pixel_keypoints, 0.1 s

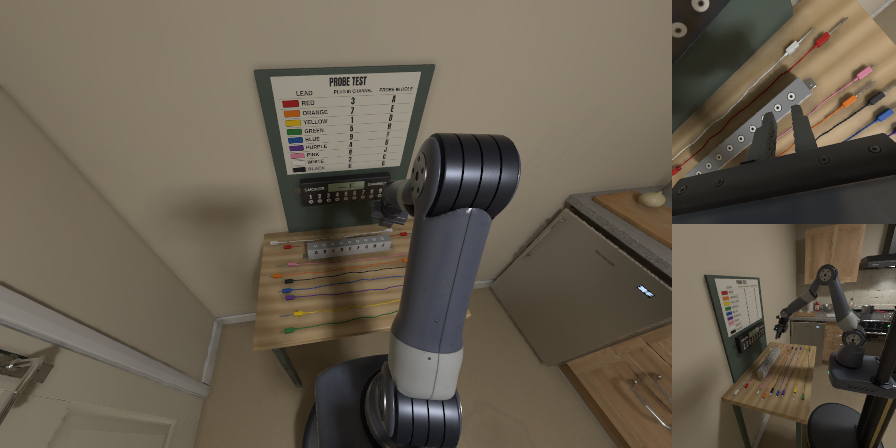R 178 -2 814, 6 36 93, 96 23 -15, 20. Base. Head -8 45. Camera 1609, 0 -71 -71

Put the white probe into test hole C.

R557479558548496551557504545 B500500500 E500500
